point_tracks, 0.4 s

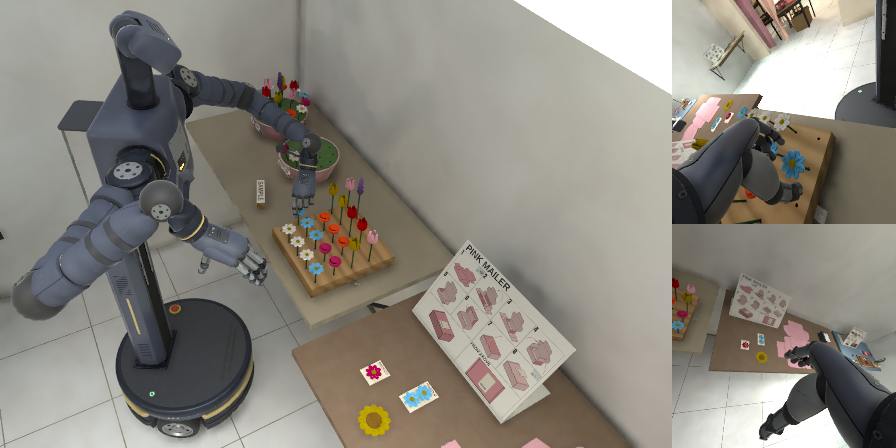R -210 94 1060, -7 71 70, 100 5 4, 96, tips 15 -12 123, 21 106 124, 4 106 125, -13 107 122, -28 104 102. L -128 -59 1805, -7 71 70, 18 -68 71, 42, tips 15 -8 124, 15 -85 126, 6 -43 74, -10 -40 66, -21 -39 59. Base. Camera 1321, 7 -71 -70
0: (226.2, 227.7, 0.975)
1: (201.7, 268.3, 1.057)
2: (259.8, 271.0, 1.062)
3: (0.015, -0.012, 0.123)
4: (0.021, 0.106, 0.124)
5: (0.004, 0.106, 0.125)
6: (-0.013, 0.107, 0.122)
7: (-0.028, 0.104, 0.102)
10: (298.4, 179.1, 1.720)
11: (299.8, 200.0, 1.826)
12: (295.7, 211.9, 1.783)
13: (0.015, -0.008, 0.124)
14: (0.015, -0.085, 0.126)
15: (0.006, -0.043, 0.074)
16: (-0.010, -0.040, 0.066)
17: (-0.021, -0.039, 0.059)
base: (0.000, 0.000, 0.000)

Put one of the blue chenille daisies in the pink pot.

0: (226.1, 227.5, 0.975)
1: (201.7, 268.1, 1.057)
2: (259.7, 270.8, 1.062)
10: (298.2, 182.8, 1.730)
11: (299.4, 204.2, 1.833)
12: (295.8, 214.6, 1.795)
13: (0.015, -0.014, 0.124)
14: (0.015, -0.081, 0.126)
